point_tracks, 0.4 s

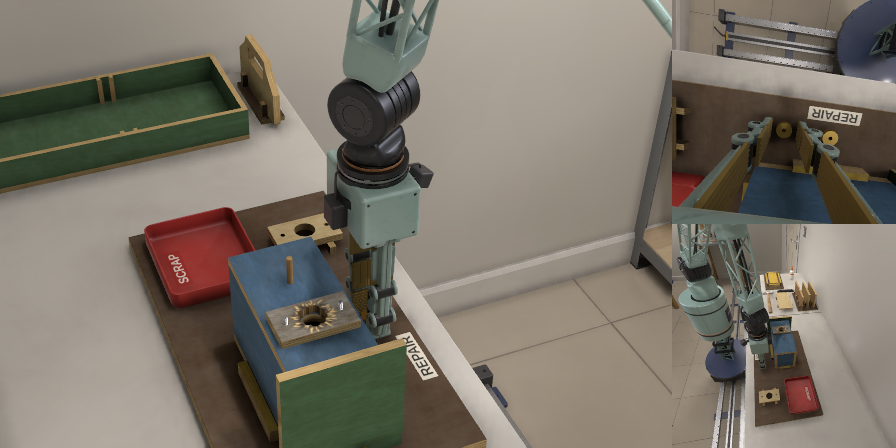R 46 119 1542, 0 79 62, 38 57 -73, 44. Camera 1094, 0 -78 -62
0: (370.2, 241.8, 1.468)
1: (359.6, 295.1, 1.565)
2: (378.2, 324.2, 1.519)

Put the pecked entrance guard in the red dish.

0: (371.2, 221.4, 1.450)
1: (361.9, 277.2, 1.547)
2: (376.2, 306.8, 1.498)
